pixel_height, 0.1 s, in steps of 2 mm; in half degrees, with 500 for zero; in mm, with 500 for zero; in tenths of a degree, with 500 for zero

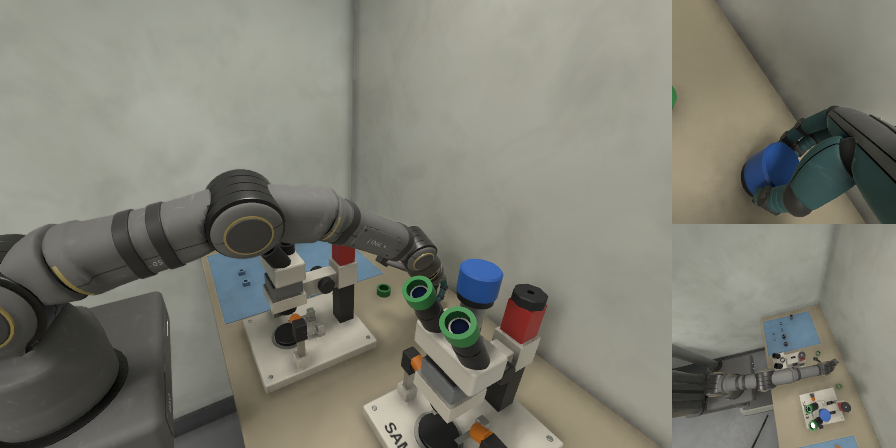R 206 475 570, -1 100 0, 74 0 67, 36, tips 13 14 104, 19 63 105, 3 62 105. Base. Camera 1284, 0 44 90, 100 1 0

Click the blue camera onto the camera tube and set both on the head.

R427301405500500500485t502525493i499483496m500491497 B500500500
